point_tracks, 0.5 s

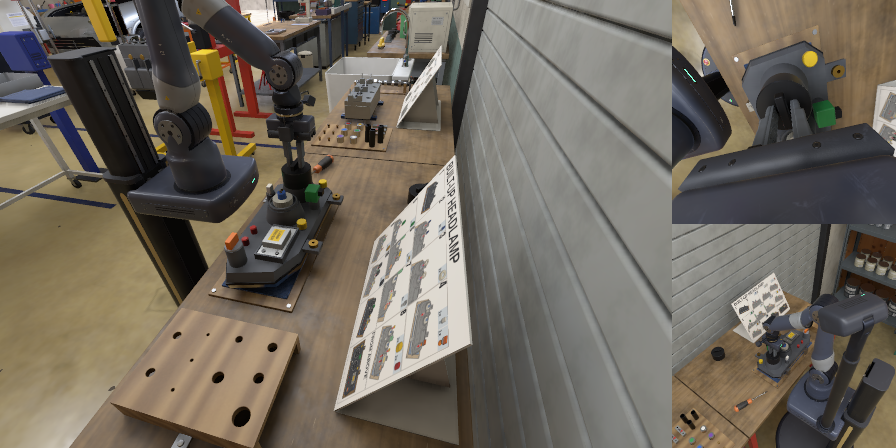R -107 -164 832, 3 78 62, 97 13 -22, 21. Base. Camera 1417, -3 -78 -63
0: (289.0, 116.4, 0.757)
1: (287.4, 160.5, 0.836)
2: (301.9, 161.9, 0.827)
base: (0.000, 0.000, 0.000)

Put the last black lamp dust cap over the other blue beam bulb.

0: (293.4, 100.3, 0.735)
1: (291.4, 147.2, 0.815)
2: (306.2, 148.6, 0.805)
